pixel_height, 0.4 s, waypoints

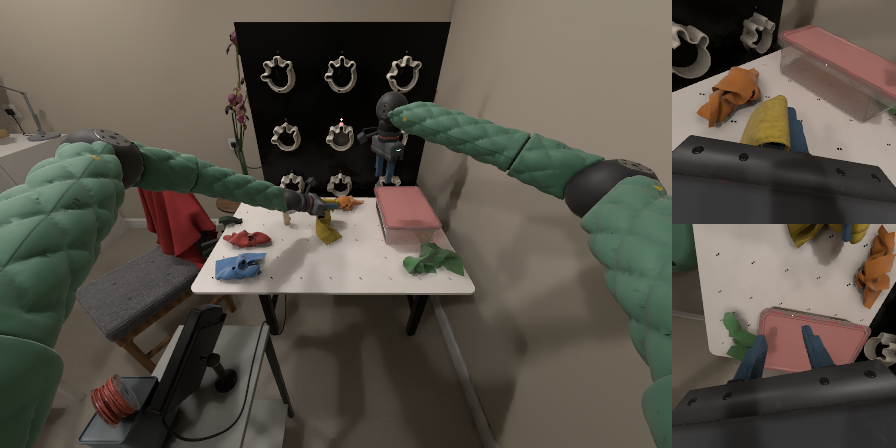R 160 359 752, 0 100 0, -41 0 91, 47. L -5 541 853, 79 38 47, 52 -1 -86, 4. Base. Head 2 36. Camera 637, 0 60 80, 100 0 0

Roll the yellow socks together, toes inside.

R368191224500492500500 L335207069497495506496 E500500
